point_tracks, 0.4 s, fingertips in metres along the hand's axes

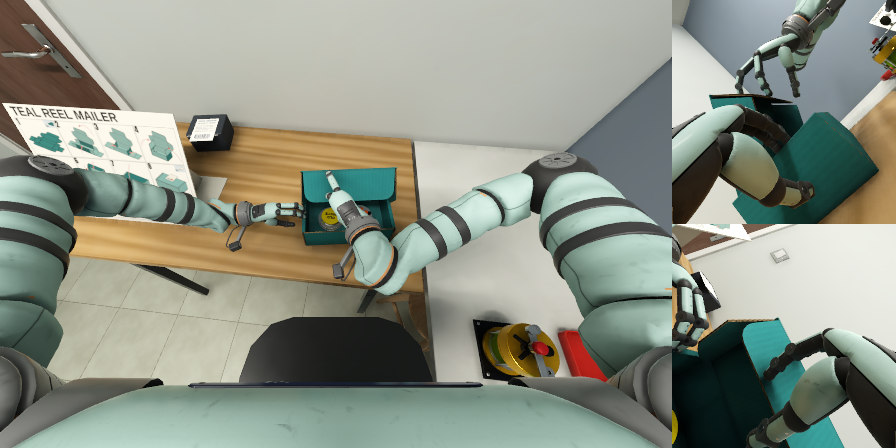R 6 -56 505, -5 -28 96, -49 -83 -27, 65, tips 8 -7 103, 24 45 104, 3 96 103. L -106 -12 604, 78 22 58, -61 42 66, 45, tips 13 -11 104, 18 -68 105, 3 -68 105. Base. Head 0 53. Camera 581, 0 -50 -87
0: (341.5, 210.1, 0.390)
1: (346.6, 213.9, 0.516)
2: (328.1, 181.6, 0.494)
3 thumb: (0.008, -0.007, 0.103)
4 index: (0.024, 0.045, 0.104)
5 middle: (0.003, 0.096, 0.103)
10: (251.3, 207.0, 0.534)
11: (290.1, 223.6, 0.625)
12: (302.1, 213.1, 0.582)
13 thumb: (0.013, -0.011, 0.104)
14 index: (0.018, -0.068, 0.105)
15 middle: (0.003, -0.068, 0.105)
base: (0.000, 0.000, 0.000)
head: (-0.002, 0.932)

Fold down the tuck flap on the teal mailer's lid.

0: (341.1, 213.8, 0.404)
1: (348.4, 219.8, 0.529)
2: (327.1, 191.9, 0.514)
4 index: (0.024, 0.043, 0.104)
5 middle: (0.004, 0.090, 0.105)
10: (253.2, 209.2, 0.541)
11: (291.6, 224.7, 0.630)
12: (301.2, 217.1, 0.597)
14 index: (0.017, -0.045, 0.100)
15 middle: (0.004, -0.058, 0.104)
